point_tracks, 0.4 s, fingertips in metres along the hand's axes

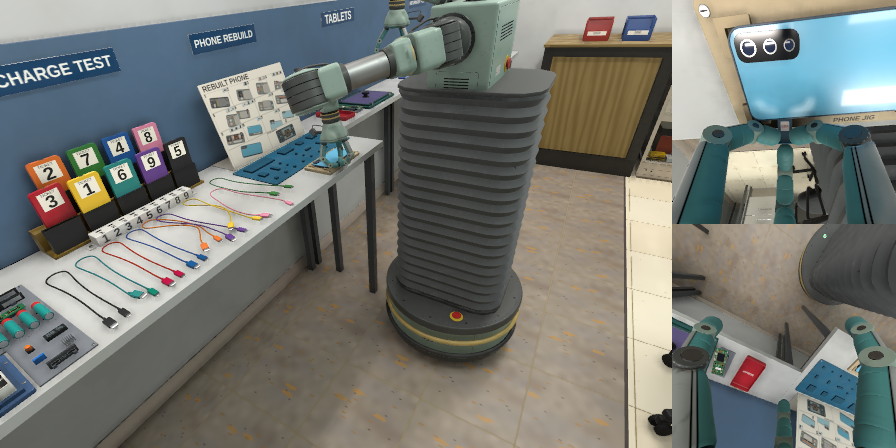R 240 -679 1439, 8 84 54, -54 49 -68, 142, tips 0 -82 147, 71 41 147, -71 41 147. L 14 -194 1215, 19 87 45, 16 -48 86, 11, tips 0 15 133, 12 -6 132, -11 -5 131. Base. Camera 1310, -8 -84 -54
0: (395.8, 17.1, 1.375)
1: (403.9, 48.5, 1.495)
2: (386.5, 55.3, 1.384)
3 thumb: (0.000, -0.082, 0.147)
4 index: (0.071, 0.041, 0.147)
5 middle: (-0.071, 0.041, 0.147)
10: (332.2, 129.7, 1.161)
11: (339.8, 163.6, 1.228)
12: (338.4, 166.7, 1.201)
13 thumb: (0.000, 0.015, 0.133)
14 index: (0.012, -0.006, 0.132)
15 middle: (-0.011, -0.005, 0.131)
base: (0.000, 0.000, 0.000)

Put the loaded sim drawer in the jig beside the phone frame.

0: (395.7, 17.2, 1.375)
1: (403.8, 48.5, 1.495)
2: (386.4, 55.3, 1.384)
10: (332.0, 130.4, 1.163)
11: (339.3, 164.8, 1.225)
12: (338.5, 166.8, 1.208)
13 thumb: (0.000, 0.013, 0.131)
14 index: (0.010, -0.002, 0.130)
15 middle: (-0.007, -0.004, 0.129)
